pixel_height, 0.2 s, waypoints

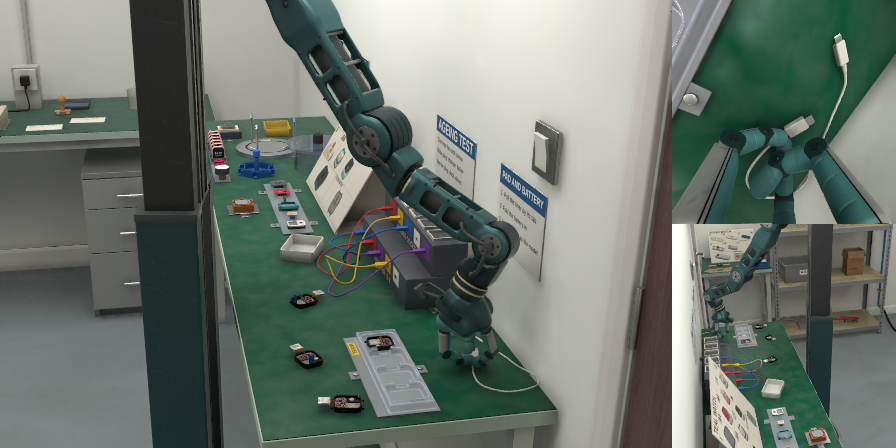R 244 764 1369, 21 94 26, 93 -27 25, 6, tips 0 -4 144, -18 -11 98, -7 4 148. Base. Camera 775, 0 35 94, 100 -1 0

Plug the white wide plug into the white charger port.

R470358010500500501499t500499502i500500501m513492491 B500500500
